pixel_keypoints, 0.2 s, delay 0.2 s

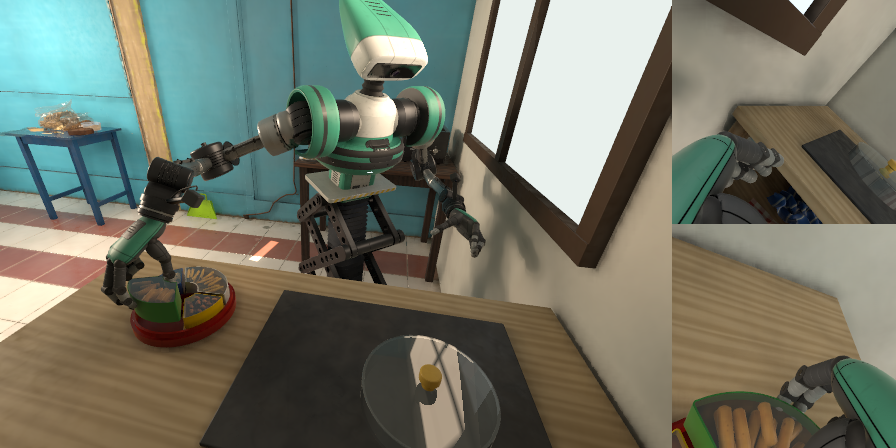R -350 126 575, 7 92 39, -61 35 -72, 54, tips 15 11 125, 24 80 125, 6 80 125, -10 43 56, -22 42 51. L 326 42 852, -67 52 -52, -72 -32 61, 96, tips 15 12 123, 21 -106 124, 4 -106 125, -13 -107 122, -28 -104 102. Base. Camera 467, 3 -90 -44

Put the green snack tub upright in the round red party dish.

R295528521331601508299624528t502528495i499485498m499487496r500500500l500500500 L635488500 B500500500
